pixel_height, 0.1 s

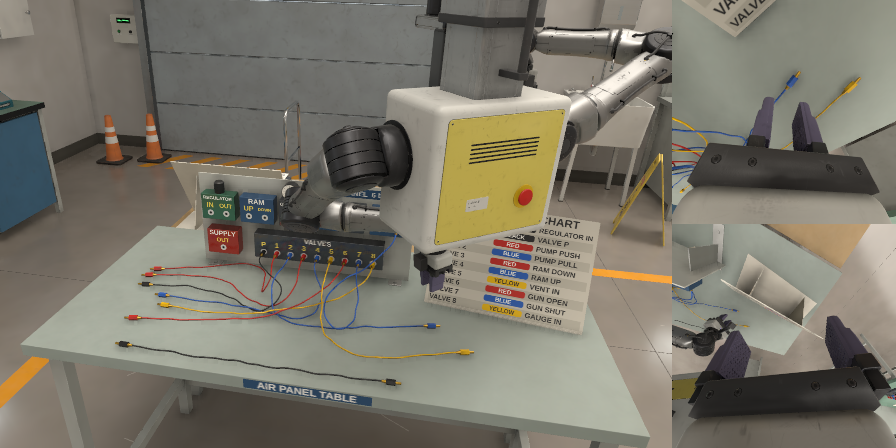R 500 302 1432, 0 100 0, 91 0 42, 94. L 267 697 1137, 9 99 5, 46 0 -89, 26. Base. Camera 828, 1 43 90, 100 -3 0

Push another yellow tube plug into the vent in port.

R511106525 L440299105500518500500 B500500500
